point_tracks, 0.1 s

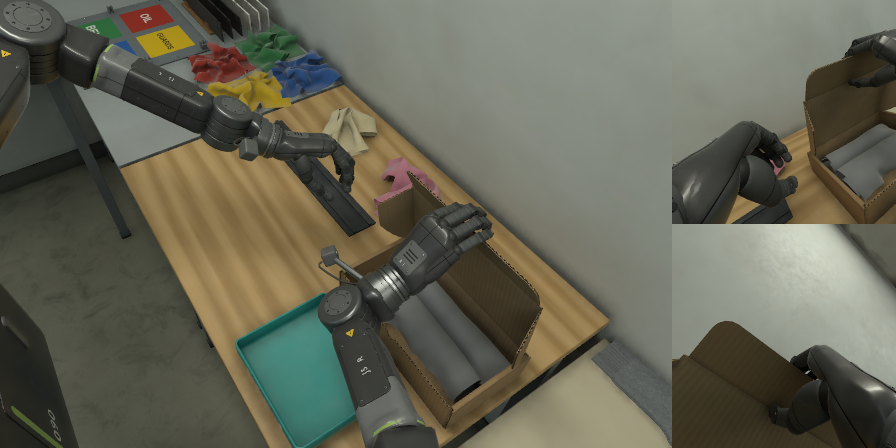R 193 5 769, 80 -19 57, 25 -75 -61, 30, tips 14 23 125, 21 66 125, 4 70 125, -13 69 122, -28 73 108. L 1 -62 921, 44 76 48, -87 49 4, 19, tips 15 -30 124, 21 -64 126, 4 -65 125, -12 -65 122, -27 -67 109. Base. Camera 841, 0 -65 -76
0: (406.4, 243.5, 0.701)
1: (458.1, 238.6, 0.784)
2: (471.5, 213.7, 0.753)
3: (0.014, 0.023, 0.125)
4: (0.021, 0.066, 0.125)
5: (0.004, 0.070, 0.125)
6: (-0.013, 0.069, 0.122)
7: (-0.028, 0.073, 0.108)
10: (303.7, 132.0, 0.864)
11: (325.9, 193.9, 0.922)
12: (345.1, 183.1, 0.921)
13: (0.015, -0.030, 0.124)
14: (0.021, -0.064, 0.126)
15: (0.004, -0.065, 0.125)
16: (-0.012, -0.065, 0.122)
17: (-0.027, -0.067, 0.109)
base: (0.000, 0.000, 0.000)

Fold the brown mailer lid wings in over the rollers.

0: (407.2, 243.9, 0.702)
1: (459.1, 238.4, 0.784)
2: (472.0, 214.7, 0.755)
3: (0.015, 0.025, 0.125)
4: (0.020, 0.064, 0.125)
6: (-0.013, 0.070, 0.122)
7: (-0.027, 0.064, 0.108)
10: (304.6, 132.1, 0.865)
11: (326.7, 193.9, 0.923)
12: (345.7, 183.2, 0.922)
14: (0.021, -0.064, 0.125)
15: (0.004, -0.064, 0.126)
17: (-0.027, -0.068, 0.109)
